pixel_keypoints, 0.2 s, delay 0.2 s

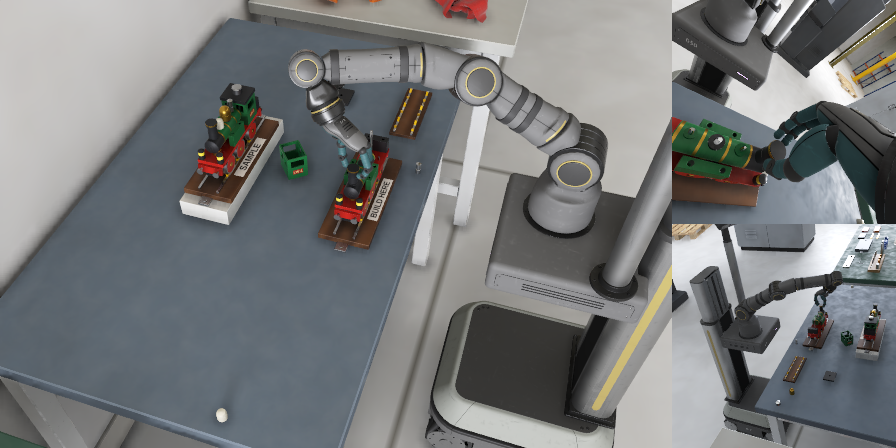R 35 -111 1329, 1 68 74, 75 48 -45, 28, tips 13 19 104, 20 59 106, 6 59 105. Base. Camera 1061, -1 -68 -74

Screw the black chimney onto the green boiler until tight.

R518342500510407498524420501t500501500i500493499m500492500 B500500500
